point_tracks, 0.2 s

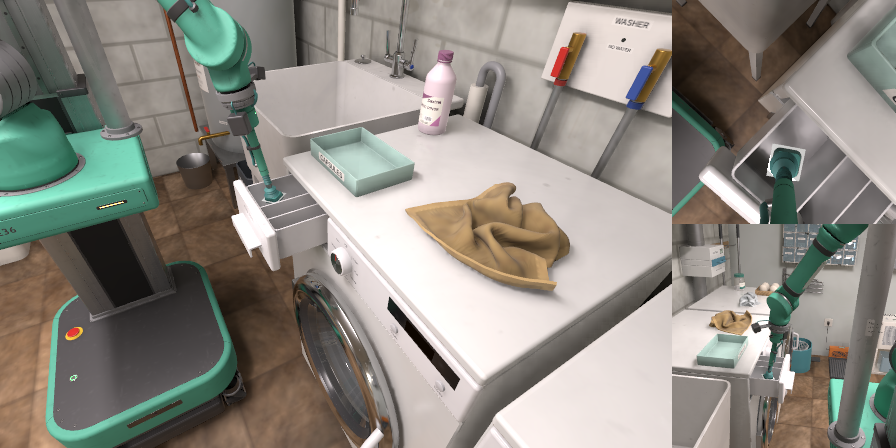R -140 -64 763, 17 76 63, 98 -6 -19, 0. Camera 1237, 1 -78 -63
0: (254.1, 144.5, 0.687)
1: (266.9, 194.2, 0.765)
2: (275.6, 193.5, 0.761)

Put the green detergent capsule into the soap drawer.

0: (257.6, 158.3, 0.706)
1: (269.9, 205.5, 0.783)
2: (278.3, 204.9, 0.780)
